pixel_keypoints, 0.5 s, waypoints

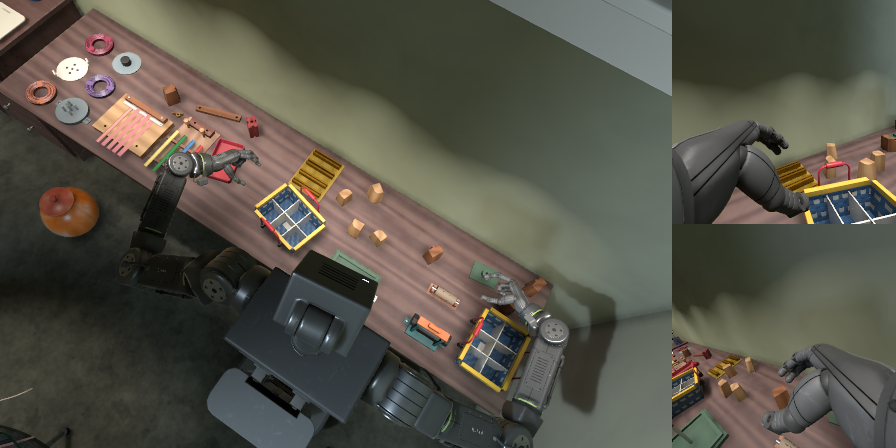R 423 178 1167, -83 -6 55, 30 -88 36, 46, tips 13 10 105, 20 69 106, 5 69 106, -8 34 55, -18 33 50. L -257 -153 1236, 61 44 66, -59 81 1, 60, tips 13 -3 104, 20 -75 106, 5 -76 105, -8 -34 55, -18 -33 50. Base. Camera 1370, 10 -36 -93

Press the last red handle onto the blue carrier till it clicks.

R695602500646611499650575501t500499500i500500500r500500499l500500499 L380386498403437501421401501t500500500i500500500m500500500r500500501l500500500 B500500500
